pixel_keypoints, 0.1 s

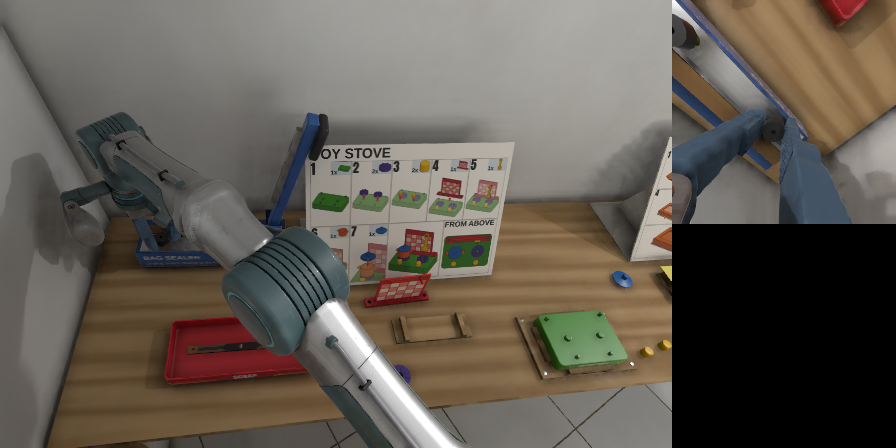R -356 35 790, -10 62 78, -80 42 -43, 24. Base. Camera 752, 9 -62 -78

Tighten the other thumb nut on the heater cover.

R303463500329519498311530502 B500500500
